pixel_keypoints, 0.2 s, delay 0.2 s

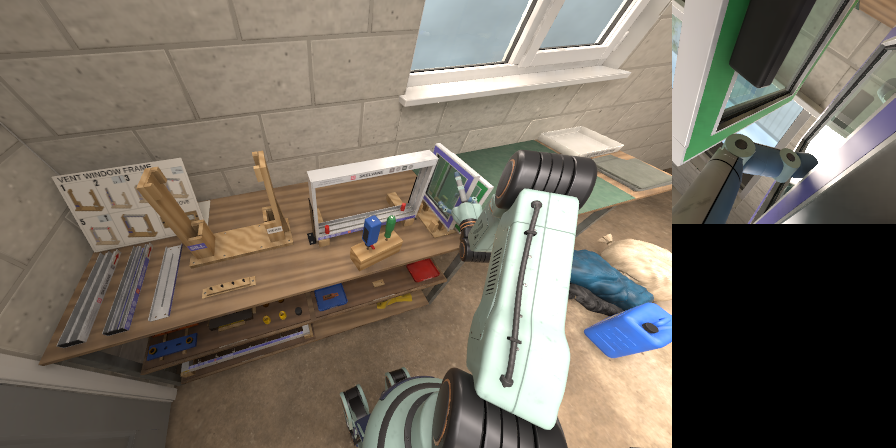R 462 -120 823, 16 -80 58, -99 -13 10, 115, tips 0 21 117, 76 49 143, -72 47 144. Base. Camera 1509, 0 -66 -75

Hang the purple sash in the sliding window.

R632487490643452491609446488t500512473i491485506m503481505 B500500500
